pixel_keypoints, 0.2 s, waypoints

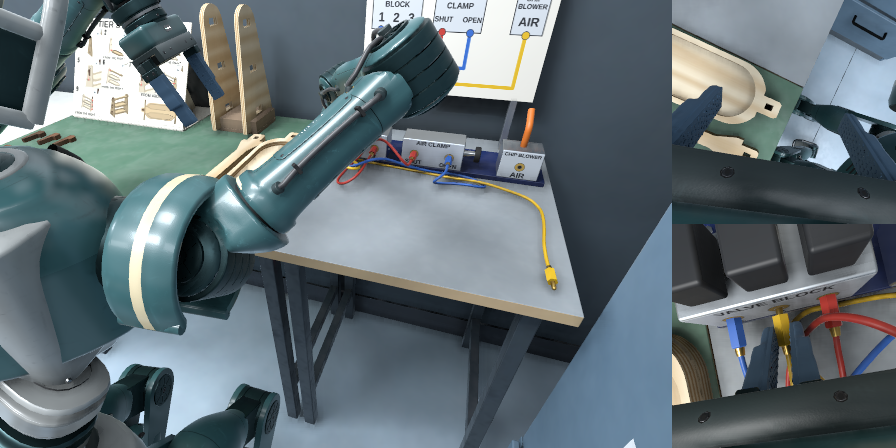R 41 -181 881, 16 39 91, 95 20 -26, 13. L -212 -192 590, 45 74 50, -9 60 -80, 110. Base. Camera 1288, -1 -80 -60

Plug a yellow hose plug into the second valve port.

R510333507512381504521383508 L313205501350341501380299501 B500500500
